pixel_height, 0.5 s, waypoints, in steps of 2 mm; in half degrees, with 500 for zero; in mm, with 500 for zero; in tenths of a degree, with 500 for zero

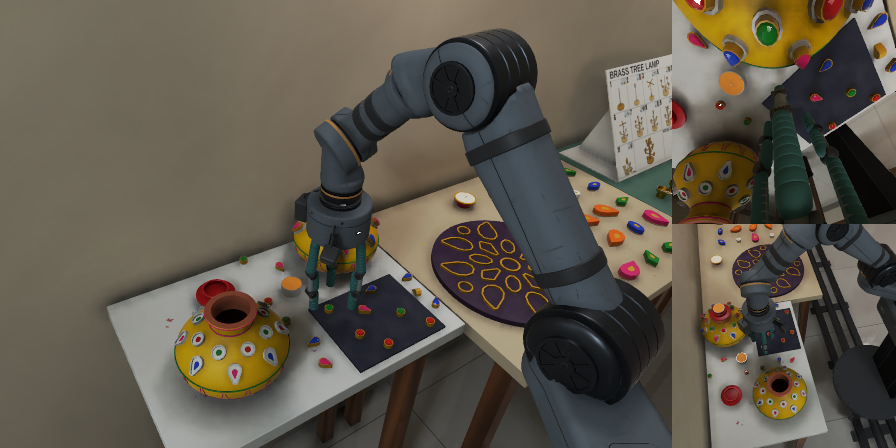R 38 617 637, 0 100 0, 83 0 56, 60. Base. Camera 1426, 4 59 81, 100 -7 0

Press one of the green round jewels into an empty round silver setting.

R330298399500500501470 B500500500
